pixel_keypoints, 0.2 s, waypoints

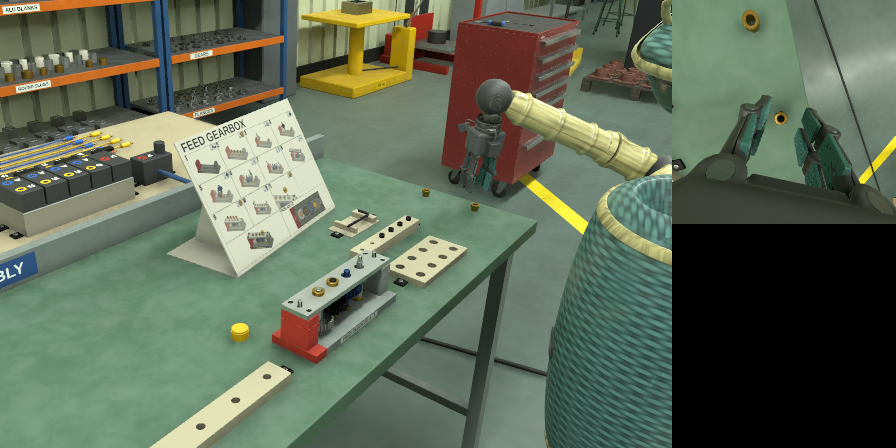R 362 -109 1711, -8 85 52, 92 -13 36, 42. Base. Camera 1527, 4 -90 -44

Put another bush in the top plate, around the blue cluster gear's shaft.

R646380504627446504648442503 B500500500
